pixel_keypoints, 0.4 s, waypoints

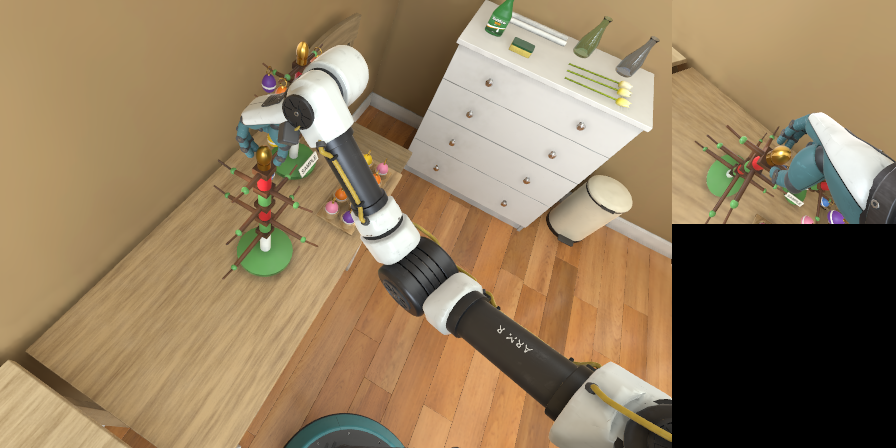R -129 -128 647, -15 51 84, -91 -41 9, 36, tips 15 22 124, 24 72 125, 6 73 125, -10 40 63, -21 39 58. Base. Camera 904, 16 -51 -84

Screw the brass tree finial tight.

R427314500442390515415396484t500500500i500499500m500500500r500500503l500500501 B500500500
